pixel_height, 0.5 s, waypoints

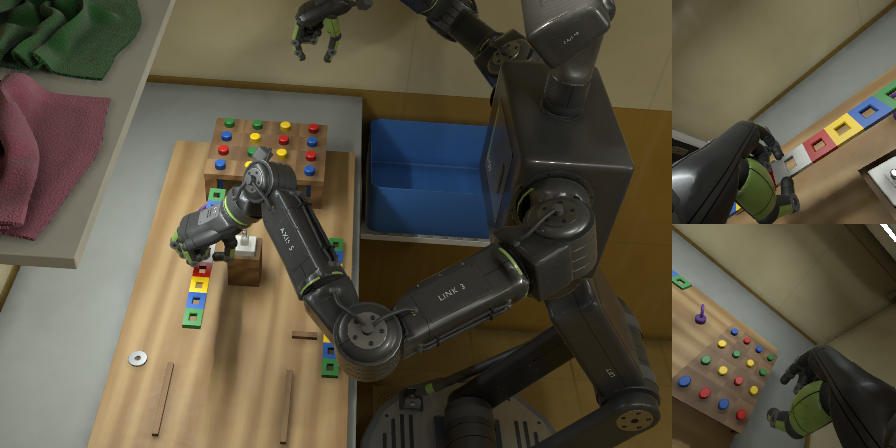R 10 883 1457, 0 100 0, -100 0 3, 21, tips 15 21 125, 15 72 125, 6 43 74, -10 40 66, -21 39 59. L -161 1009 995, -2 100 0, 100 2 -3, 14, tips 17 -27 107, 18 -65 108, 6 -45 63, -10 -42 56, -22 -42 51. Base. Camera 1161, 4 67 74, 100 -6 0

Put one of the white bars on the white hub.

R314054278t500500499i500500500m500500501r500500500l500500500 L239231143505499500486t500492496i502510495m500501501r500500500l500500500 B500500500
